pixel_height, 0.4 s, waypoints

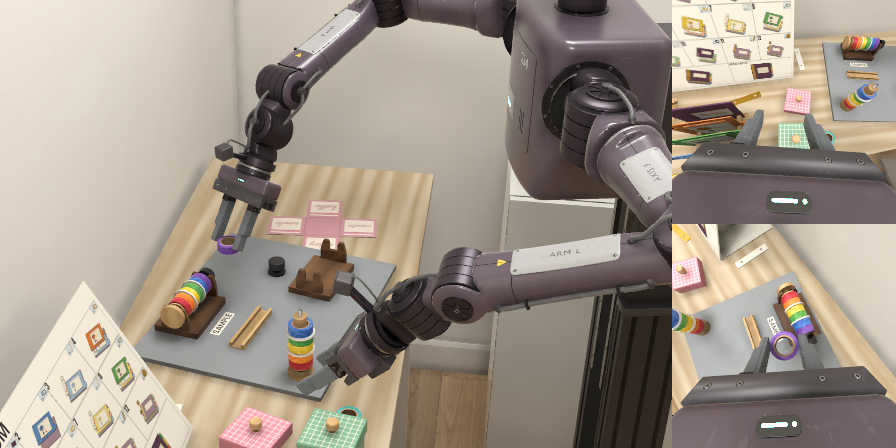R -182 1020 1688, -34 84 -42, -78 0 62, 40. L -19 963 1239, -65 71 27, 38 1 92, 58. Base. Camera 1171, 0 50 86, 100 -1 0

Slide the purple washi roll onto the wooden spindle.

R269264174500500500498 L316371207 B500500500
